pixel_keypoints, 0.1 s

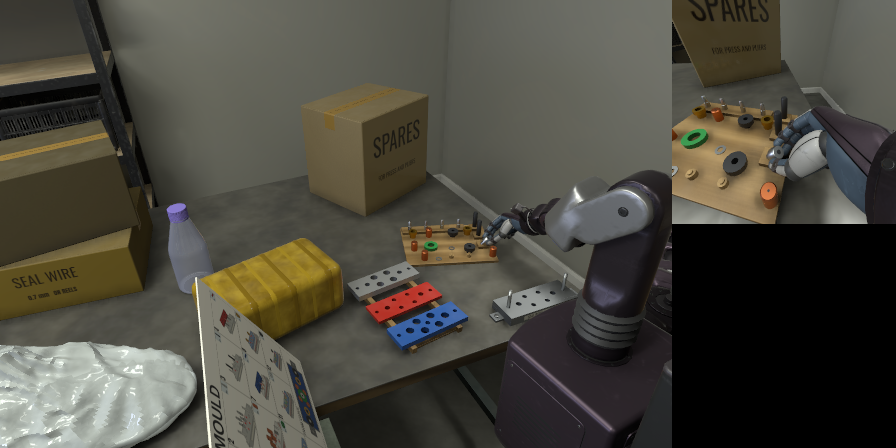R 402 38 1252, -59 65 48, 11 -52 85, 12, tips 13 24 104, 20 50 105, 6 47 105, -9 34 55, -18 32 50. Base. Camera 741, -7 -85 -52

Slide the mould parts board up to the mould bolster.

R686475500652523504650517496t501511498i499495499m499499498r500500497l501501498 B500500500
